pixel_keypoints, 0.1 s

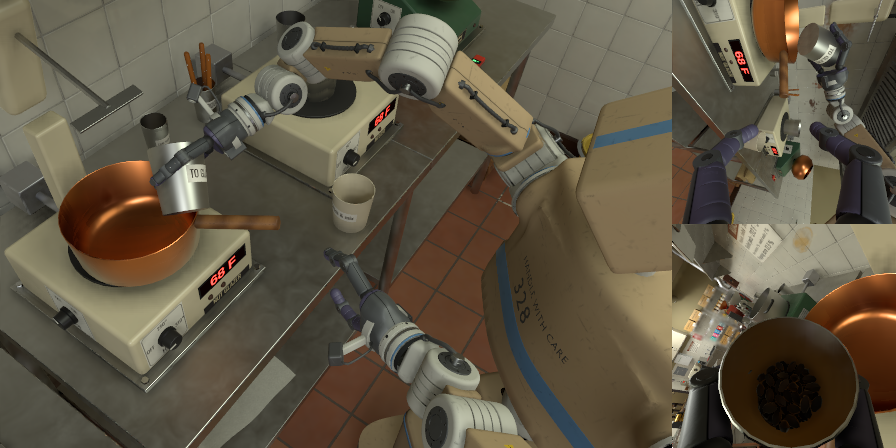R -266 -66 876, -76 63 -17, -20 3 98, 46, tips 0 -33 145, 0 30 146. L -2 76 823, -52 -47 71, -10 -79 -60, 60, tips 0 38 146, 0 -38 147. Camera 961, 7 -65 -76

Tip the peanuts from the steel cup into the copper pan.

R360382468292451469297458454t500513498i500478494 L546652500495545498501609501t500500500i500500500
